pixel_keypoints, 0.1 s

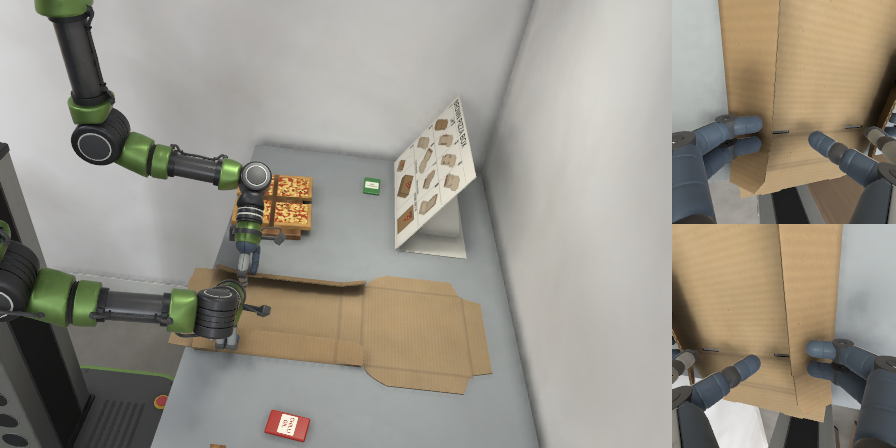R -222 222 1229, -6 55 83, -9 83 -55, 44, tips 0 -32 130, 12 29 129, -12 30 129. L -211 132 1333, -9 91 41, -4 40 -91, 45, tips 0 33 129, 12 -29 130, -12 -30 130. Base. Camera 1828, 9 -76 -64

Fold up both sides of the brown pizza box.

R393616503400636500397665508t500500500i500493502m500491502 L412516501409593505413579494t500501500i500506502m500508502 B500500500
